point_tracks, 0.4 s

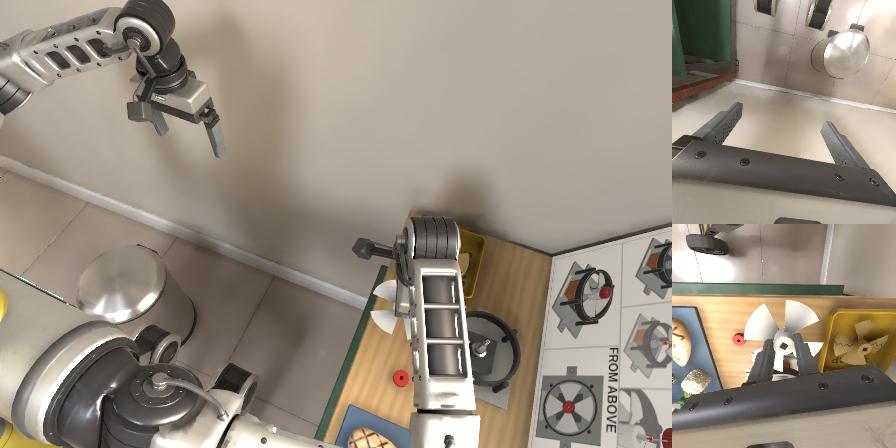R 115 133 688, -2 54 84, 14 -83 53, 27. L -257 -151 713, -2 54 84, -91 -36 21, 110. Base. Camera 749, 2 -54 -84
0: (416.4, 270.5, 0.587)
1: (402.2, 314.5, 0.676)
2: (403.7, 288.7, 0.701)
10: (166.5, 80.0, 0.612)
11: (158.4, 125.8, 0.726)
12: (220.4, 149.0, 0.699)
base: (0.000, 0.000, 0.000)

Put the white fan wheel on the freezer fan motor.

0: (475.5, 280.7, 0.547)
1: (453.9, 318.7, 0.642)
2: (449.8, 306.8, 0.652)
10: (166.6, 80.0, 0.612)
11: (158.5, 125.8, 0.726)
12: (220.4, 149.0, 0.699)
